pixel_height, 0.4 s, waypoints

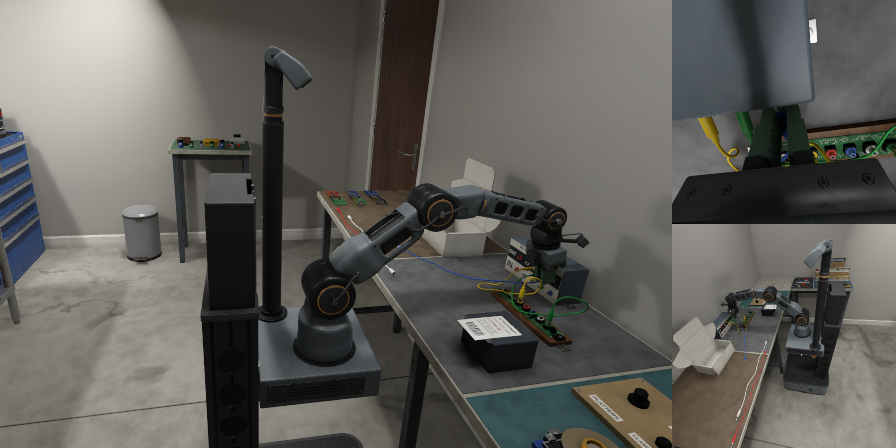R 614 519 1068, 22 97 6, 25 0 -97, 10. Base. Camera 598, 2 35 94, 100 -6 0

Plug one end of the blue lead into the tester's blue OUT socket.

R548276078500500499490 B500500500
